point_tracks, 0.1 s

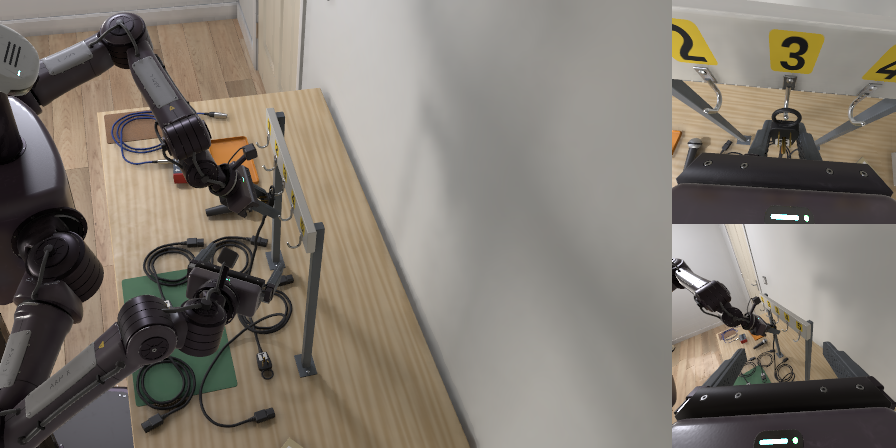R -154 62 1242, 20 -41 89, 96 28 -8, 110. L -143 -40 1618, 63 35 69, 27 73 -62, 33. Camera 1606, 8 -66 -74
0: (219.4, 295.5, 1.135)
1: (206.9, 249.1, 1.247)
2: (280.2, 270.8, 1.236)
10: (229.8, 183.4, 1.535)
11: (272.4, 213.6, 1.601)
12: (267.1, 196.2, 1.635)

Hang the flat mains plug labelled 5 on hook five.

0: (219.5, 295.1, 1.135)
1: (207.0, 248.8, 1.248)
2: (280.3, 270.5, 1.237)
10: (225.9, 180.5, 1.528)
11: (265.8, 206.7, 1.606)
12: (263.9, 200.2, 1.618)
